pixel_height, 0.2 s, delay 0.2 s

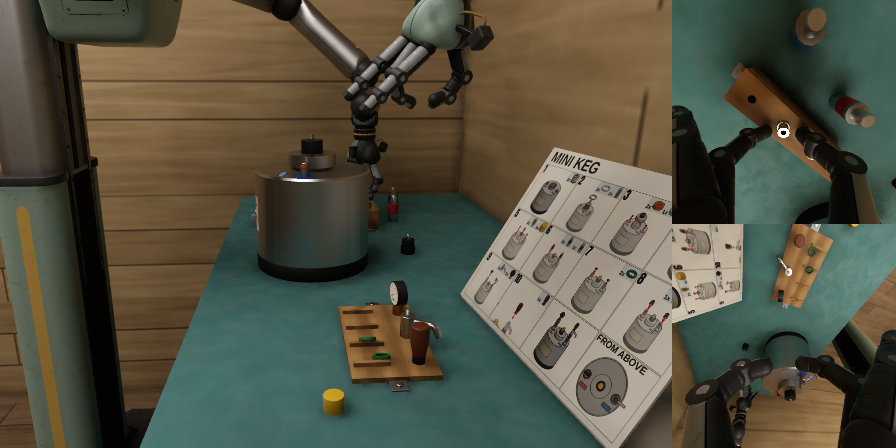R 118 46 752, -15 95 27, -88 -1 -47, 23, tips 0 -21 129, 23 102 129, 0 19 131, -23 103 129. L 78 318 1423, 1 100 0, 70 0 -72, 26, tips 0 23 145, 23 -101 131, 0 -21 146, -23 -103 129. Base. Camera 388, 0 28 96, 100 0 0

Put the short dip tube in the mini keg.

R420106341t500500500i500500500m500500500r500499501 L363192069500500500487t500492500i500498498m500506500r500500500 B500500500
